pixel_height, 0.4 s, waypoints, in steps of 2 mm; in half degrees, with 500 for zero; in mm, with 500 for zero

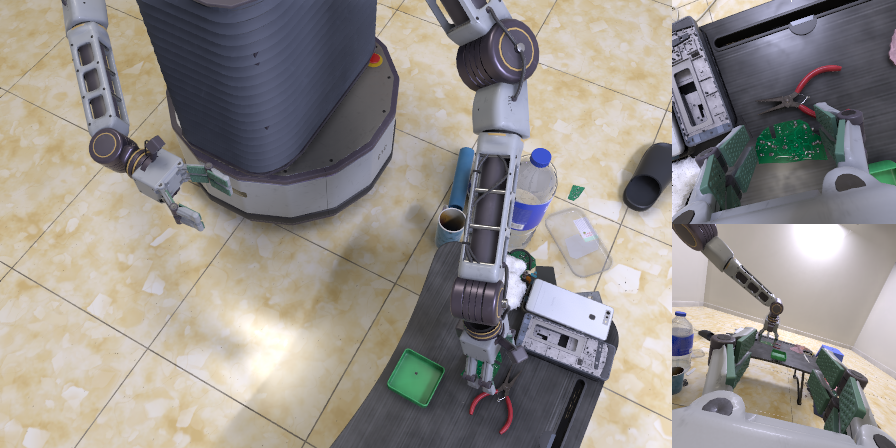R -248 1009 635, 86 0 -52, -52 -1 -86, 78. L 274 1188 384, 26 95 -16, -50 -1 -87, 83. Camera 1500, -1 86 50, 100 2 0

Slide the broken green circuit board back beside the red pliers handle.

R209201245 L487367144500497499491
